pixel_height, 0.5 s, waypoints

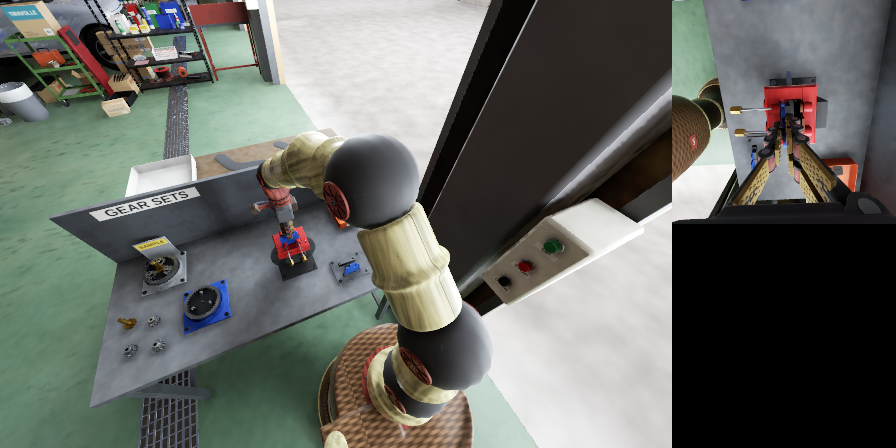R -172 677 488, -1 100 1, -38 -1 92, 5. Camera 932, 0 78 62, 100 0 0

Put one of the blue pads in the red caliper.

R288233251499500499495
